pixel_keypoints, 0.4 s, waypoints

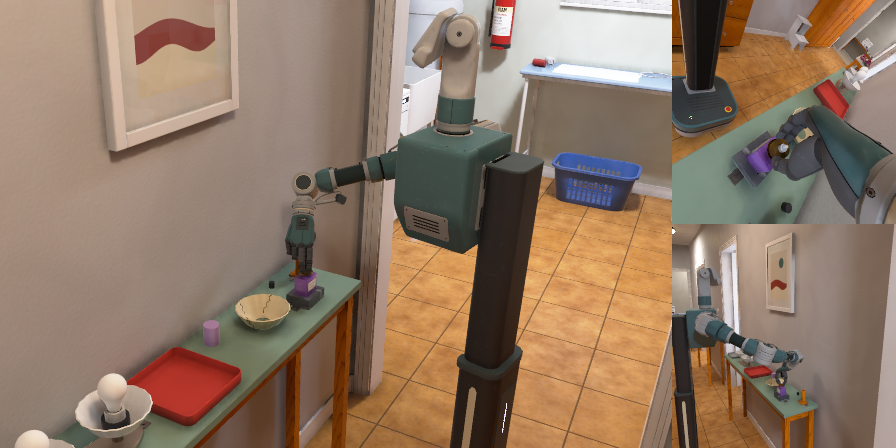R -82 115 1946, -3 92 39, -5 39 -92, 24, tips 15 26 124, 24 65 125, 7 66 125, -10 43 56, -22 42 51. Base. Camera 1787, 4 -92 -40

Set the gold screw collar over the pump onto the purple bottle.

R470501500473560494466563506t501516496i499492498m500492497r500500500l500500500 B500500500
